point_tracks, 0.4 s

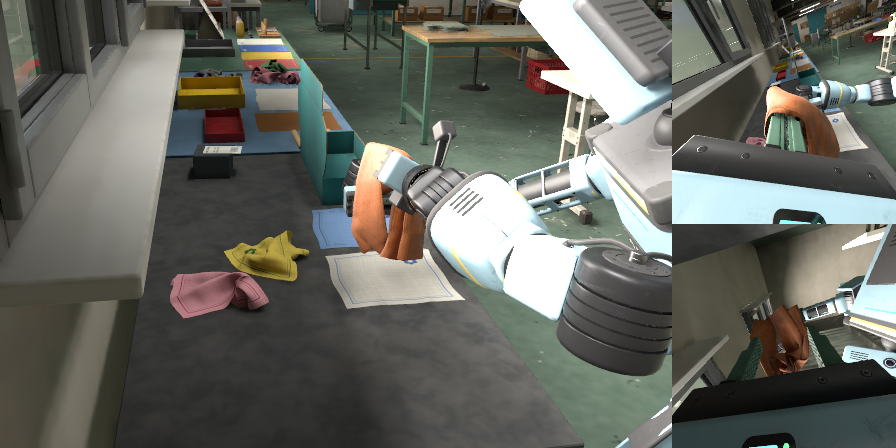R 90 -6 1264, 17 42 -89, 98 -6 16, 63. L 91 -91 1087, -26 -30 92, 83 41 37, 2. Base. Camera 710, 2 -92 -40
0: (369.9, 194.6, 1.371)
1: (361.9, 220.9, 1.258)
2: (406.0, 218.2, 1.271)
10: (421.1, 185.0, 0.977)
11: (398.4, 168.8, 1.091)
12: (387.1, 162.5, 1.083)
base: (0.000, 0.000, 0.000)

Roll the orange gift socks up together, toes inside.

0: (398.3, 198.9, 1.346)
1: (379.8, 223.1, 1.238)
2: (422.3, 224.3, 1.235)
10: (421.1, 184.5, 0.977)
11: (397.7, 168.1, 1.090)
12: (387.6, 162.4, 1.083)
